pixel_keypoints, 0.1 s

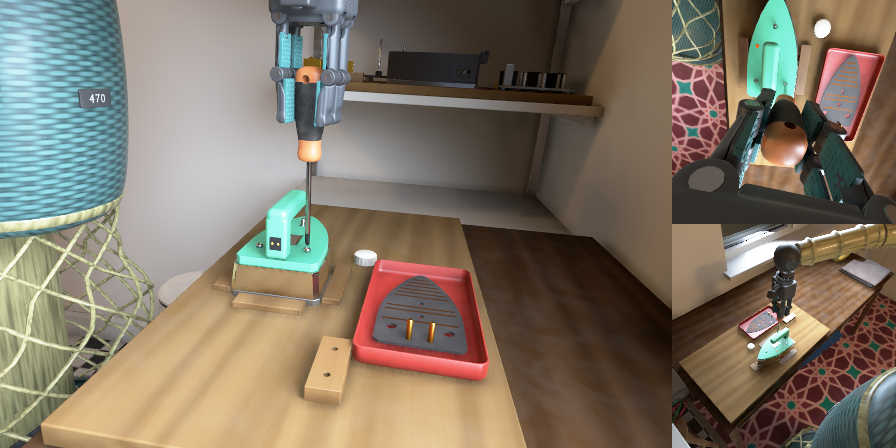R -28 -129 512, -6 95 31, 94 16 -31, 30. Camera 280, 5 -95 -31

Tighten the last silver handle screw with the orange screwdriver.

R479145498456323478493325517
